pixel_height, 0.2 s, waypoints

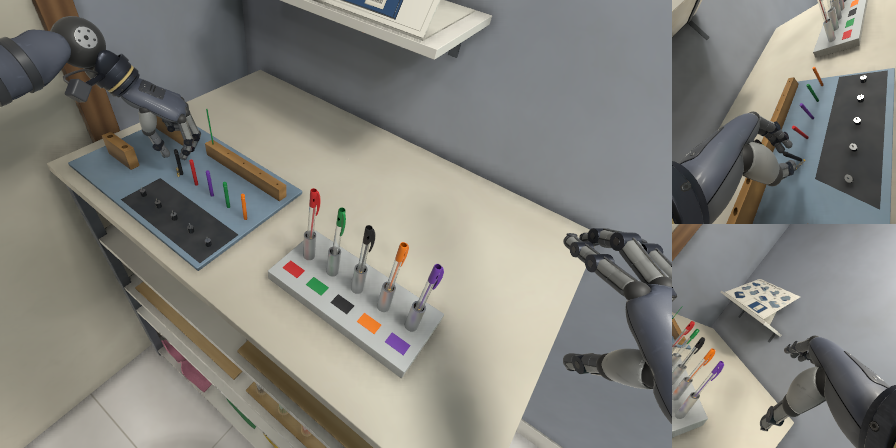R 258 312 209, -5 68 73, -5 -73 68, 96, tips 15 -12 123, 21 106 124, 4 106 125, -13 107 122, -28 104 102. L -270 485 628, 0 100 -1, -99 0 -12, 18, tips 15 -30 124, 23 -63 125, 6 -63 125, -10 -40 66, -21 -39 60. Base. Camera 553, 6 72 69, 100 -8 0

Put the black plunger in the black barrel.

R577302240501500500500t500500500i500500500m500500500r500500500l500500500 L174153061501499500499t500500499i500500500m500500500r500500500l500500500 B500500500
